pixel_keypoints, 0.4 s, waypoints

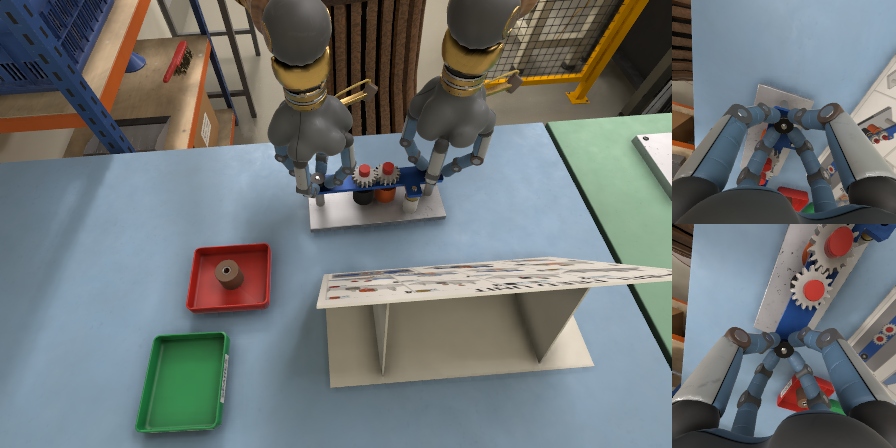R -34 -86 677, 4 52 85, -26 83 -49, 23, tips 0 -21 179, 22 0 179, 0 21 178, -21 -1 179. L 185 -108 682, 3 52 85, 93 29 -21, 23, tips 0 21 178, 21 0 178, 0 -22 178, -22 0 178. Base. Camera 630, -3 -52 -85

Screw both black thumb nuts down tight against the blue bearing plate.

R476357499488425487474434509t500512494i483499491m500485492r517499491 L613337497602420494595403501t500489494i484500491m499515492r515500492 B500500500
